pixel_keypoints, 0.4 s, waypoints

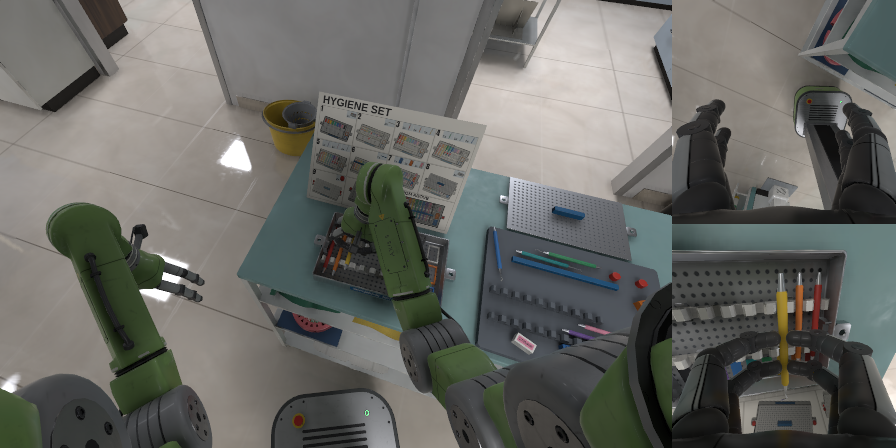R 43 51 817, -16 50 85, -94 -34 2, 4, tips 18 -10 130, 18 10 131, -18 10 131, -18 -10 131. L -367 145 681, 0 54 84, 100 -8 5, 126, tips 18 74 147, 18 -74 147, -18 -74 147, -18 74 147. Base. Head -6 57. Camera 1639, 0 -54 -84

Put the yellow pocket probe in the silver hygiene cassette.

R525498517517534515511531515t500504497i500493496m500493496r500507496 L297565500 B500500500
